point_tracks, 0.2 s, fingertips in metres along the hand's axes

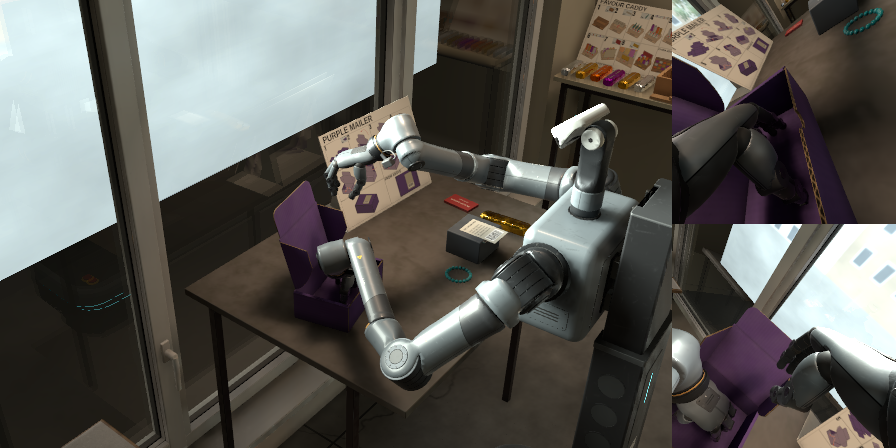R 19 -81 1965, -17 82 55, -95 -29 13, 28, tips 17 24 123, 25 67 124, 6 70 124, -15 71 121. L 28 187 2069, -1 84 55, -20 54 -82, 94, tips 17 8 123, 29 -102 125, 6 -102 124, -17 -101 121. Camera 1263, 0 -85 -53
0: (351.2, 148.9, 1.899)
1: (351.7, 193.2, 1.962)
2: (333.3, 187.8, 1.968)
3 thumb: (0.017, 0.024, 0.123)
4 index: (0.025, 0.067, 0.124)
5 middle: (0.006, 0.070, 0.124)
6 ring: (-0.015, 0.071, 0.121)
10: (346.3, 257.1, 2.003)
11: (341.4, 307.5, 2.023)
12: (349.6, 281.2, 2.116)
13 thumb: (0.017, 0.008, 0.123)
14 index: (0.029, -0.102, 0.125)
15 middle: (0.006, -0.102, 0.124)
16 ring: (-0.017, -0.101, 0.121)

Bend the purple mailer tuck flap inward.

0: (326.4, 140.2, 1.900)
1: (328.4, 184.9, 1.962)
2: (311.6, 179.5, 1.972)
3 thumb: (0.017, 0.026, 0.123)
4 index: (0.026, 0.069, 0.124)
10: (345.3, 263.3, 2.013)
11: (341.5, 312.0, 2.035)
12: (348.9, 289.6, 2.117)
13 thumb: (0.015, 0.003, 0.124)
15 middle: (0.006, -0.098, 0.126)
16 ring: (-0.018, -0.102, 0.121)
